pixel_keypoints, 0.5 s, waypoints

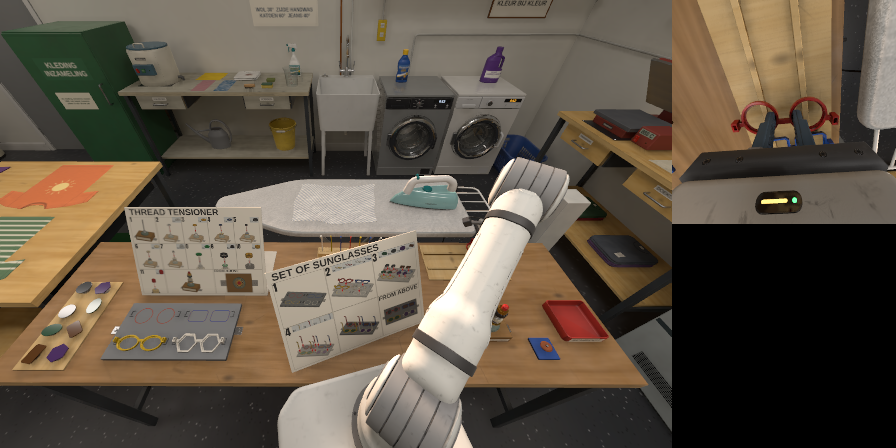R 511 106 938, -1 71 70, 9 -70 71, 25. Base. Head -14 44. Camera 1636, 0 -71 -70

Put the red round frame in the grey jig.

R627460364615508385612501368 B500500500
